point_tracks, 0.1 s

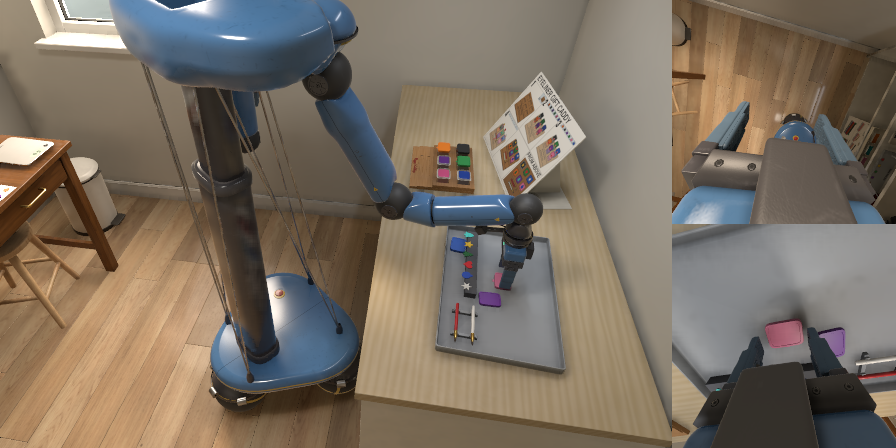R 448 132 1285, 2 74 67, -23 65 -72, 64. L -352 -469 1841, -4 52 85, 99 11 -2, 94. Base. Camera 1840, -1 -74 -67
0: (514.7, 240.1, 1.205)
1: (503.9, 261.5, 1.315)
2: (504.5, 284.6, 1.254)
10: (238.0, 74.7, 1.739)
11: (257.1, 101.0, 1.840)
12: (227.3, 98.0, 1.842)
base: (0.000, 0.000, 0.000)

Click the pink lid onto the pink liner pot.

0: (513.2, 244.3, 1.213)
1: (502.7, 265.2, 1.323)
2: (503.2, 288.4, 1.262)
10: (238.1, 74.7, 1.739)
11: (257.1, 101.0, 1.840)
12: (227.3, 98.0, 1.842)
